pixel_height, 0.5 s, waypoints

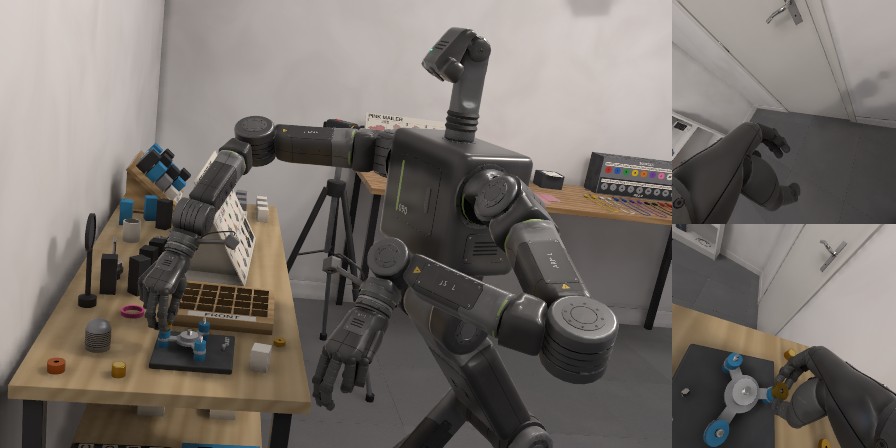R -258 624 1321, 0 100 0, -33 0 -94, 18, tips 14 30 124, 23 63 125, 6 62 125, -10 40 59, -21 40 53. L 77 557 1006, 0 100 0, 50 0 86, 45, tips 15 -17 124, 24 -77 126, 7 -76 126, -10 -40 66, -22 -39 60. Base. Camera 690, 4 27 96, 99 -14 0

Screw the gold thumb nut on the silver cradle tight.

R164321067500585499485t504518494i498490497m500491496r500501499l500501498 L335391133500500500501t500500500i500501499m500500499r500500500l500500500
